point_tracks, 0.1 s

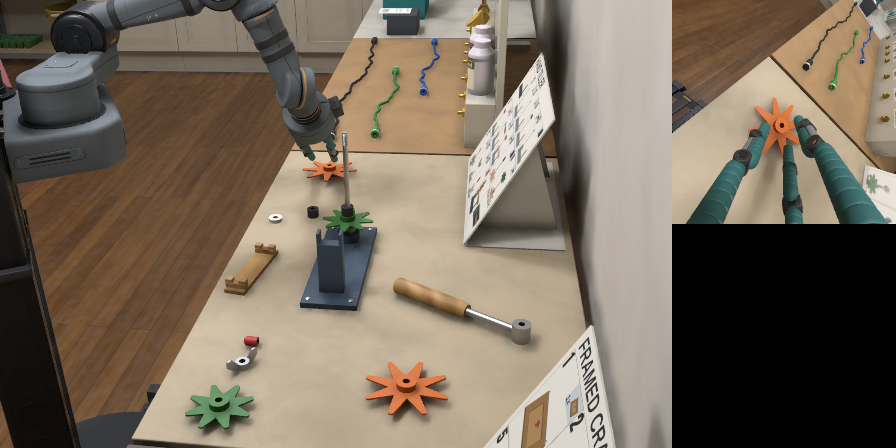R -28 -166 1878, 17 32 93, 15 -94 30, 44. Base. Camera 792, -4 -89 -46
0: (312.3, 126.3, 1.766)
1: (320.3, 162.3, 1.868)
2: (324.6, 136.3, 1.887)
base: (0.000, 0.000, 0.000)

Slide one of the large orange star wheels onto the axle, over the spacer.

0: (309.6, 128.1, 1.780)
1: (318.5, 160.6, 1.886)
2: (321.5, 134.0, 1.902)
